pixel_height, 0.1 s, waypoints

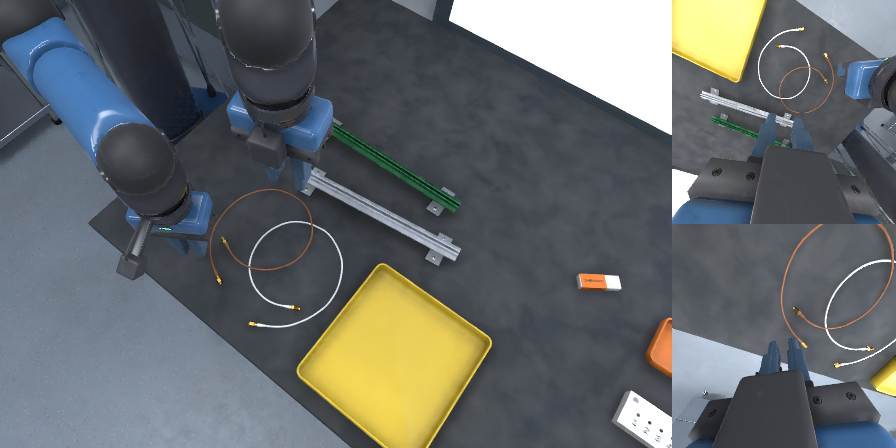R -206 640 278, -1 100 0, 100 1 -9, 15. L -52 485 307, 0 100 0, -93 0 36, 24. Camera 705, 1 90 44, 100 -1 0

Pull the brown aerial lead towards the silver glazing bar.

R196245059500484500500 L287172222500509500500
